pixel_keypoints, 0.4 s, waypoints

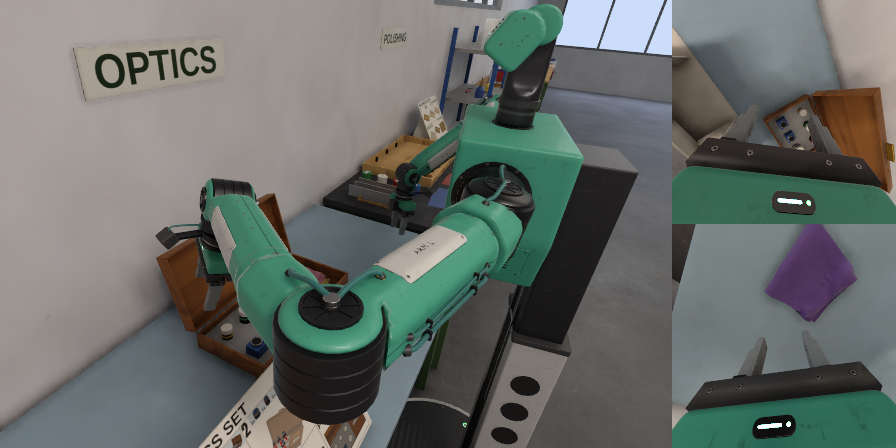R 230 14 1507, -11 90 42, 33 43 -84, 53. L -250 122 778, -35 77 54, -40 -64 65, 74. Base. Camera 829, 6 -87 -48

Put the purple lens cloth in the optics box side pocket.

R577467503569504506572517504 B500500500
